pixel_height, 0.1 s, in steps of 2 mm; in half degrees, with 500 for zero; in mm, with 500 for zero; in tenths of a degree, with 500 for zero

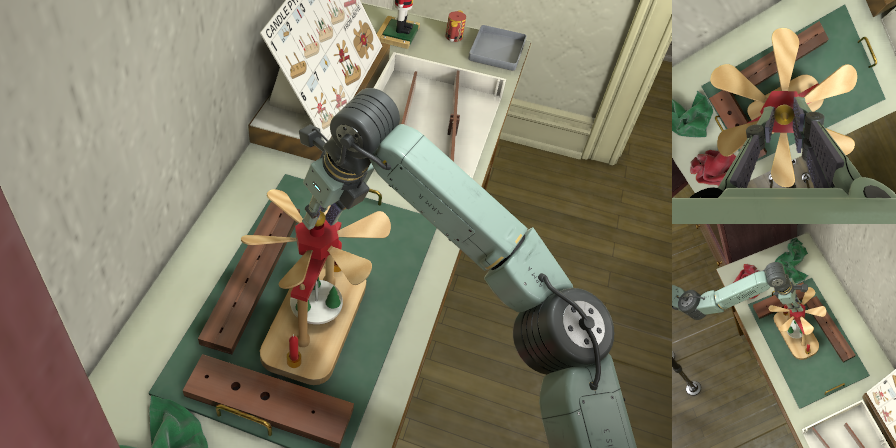R -4 832 761, -23 95 22, 75 3 66, 23. Base. Camera 1910, 2 75 66, 100 -3 0

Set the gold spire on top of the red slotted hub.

R319213539501498499478 B500500500
